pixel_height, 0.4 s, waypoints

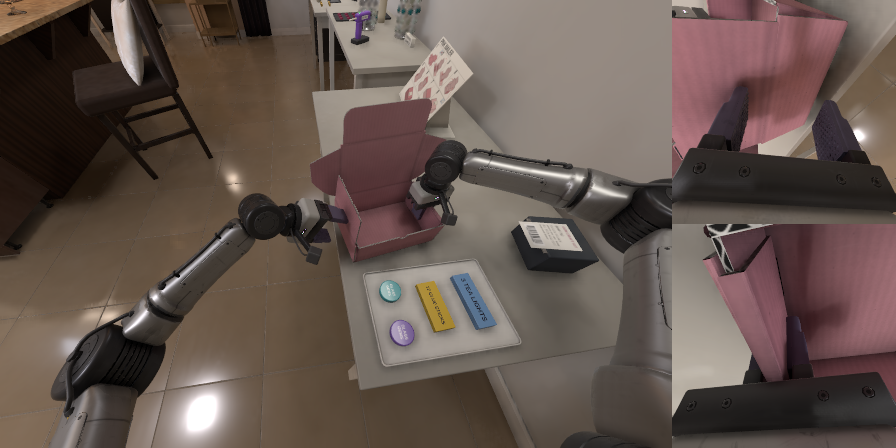R 240 498 398, -2 100 -1, -95 -3 -31, 9. L -8 439 306, 78 57 26, -54 82 -18, 65. Base. Head -22 55. Camera 533, 0 81 58, 100 0 0

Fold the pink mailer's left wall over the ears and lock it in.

R419212031501500497491 L349217097488500535492 B500500500
